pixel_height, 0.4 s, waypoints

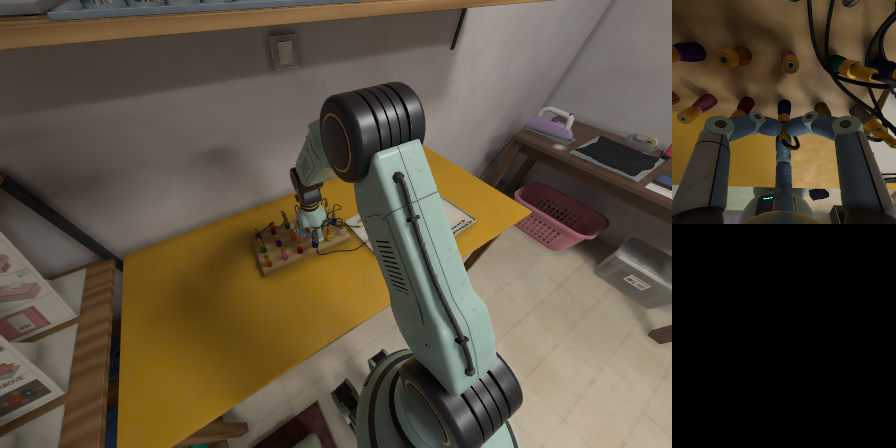R -80 626 491, 0 100 -1, 100 0 4, 6, tips 0 -11 132, 10 5 132, -10 5 132. Base. Head -34 49. Camera 713, 0 75 66, 100 0 0

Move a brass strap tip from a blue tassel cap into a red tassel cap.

R313235086500500500494t500501499i498499499m503499498 B500500500 E500500
